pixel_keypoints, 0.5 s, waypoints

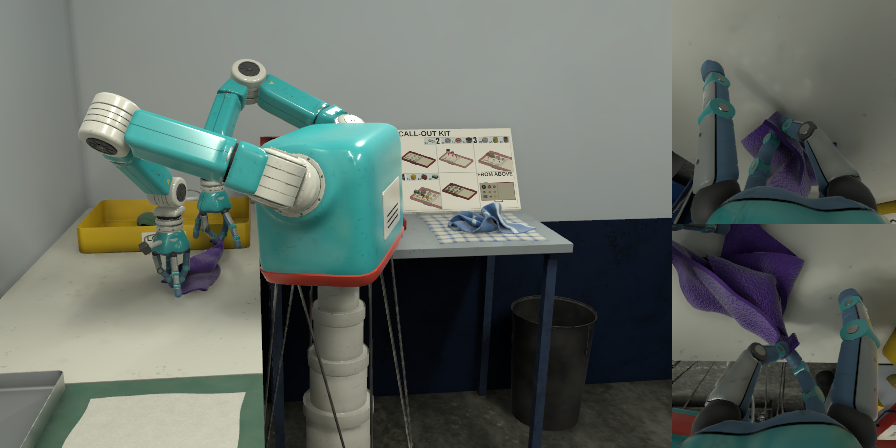R -299 38 1709, 2 97 26, 61 -22 76, 0, tips 0 -1 121, 76 0 122, 0 10 121, -76 0 122. L -374 134 1576, 0 97 26, -94 9 -33, 0, tips 0 1 124, 81 0 120, 0 -6 125, -81 0 119. Base. Camera 573, 0 -97 -26

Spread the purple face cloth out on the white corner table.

R377451500377523500383520500t500525477i500500500m500465467r500500500 L335490485332567486344566485t500468470i504500497m500543453r505500503
